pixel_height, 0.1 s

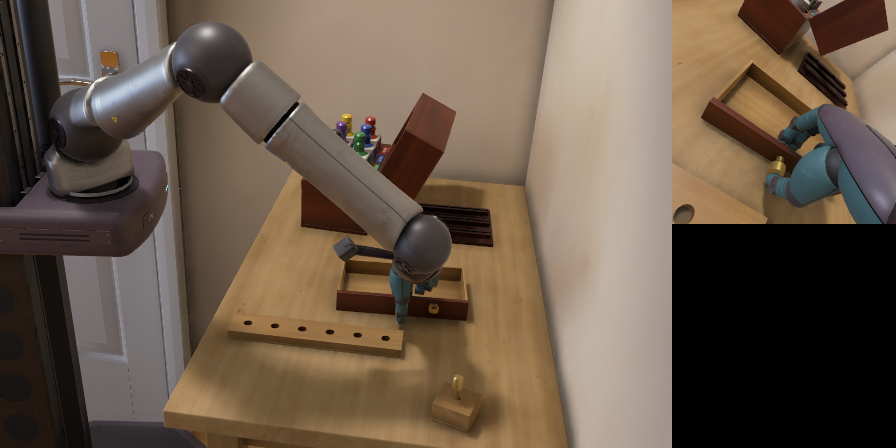R 123 644 989, 1 99 14, 10 -14 99, 26, tips 15 25 124, 23 66 125, 6 66 126, -10 40 63, -21 39 57. Base. Camera 667, 1 45 89, 100 -3 0

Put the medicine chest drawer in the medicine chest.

R401303027500500500485t502525492i499487496m499486495r500500498l501501498 B500500500
